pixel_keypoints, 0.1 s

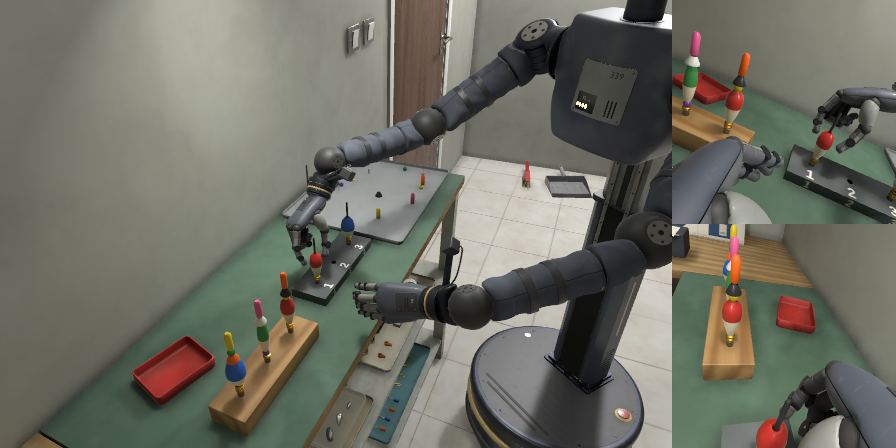R -50 73 1113, 23 95 22, -84 31 -45, 26, tips 15 18 124, 15 75 125, 6 43 73, -10 41 63, -22 40 57. L 104 129 987, -6 1 100, 100 -6 6, 96, tips 15 12 123, 21 -106 124, 4 -106 125, -12 -107 122, -28 -104 102. Base. Camera 755, -5 -84 -54

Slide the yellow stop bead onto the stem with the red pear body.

R462454495485524496465535493t500500500i500499500m500500501r500500502l500500500 L561605500 B500500500
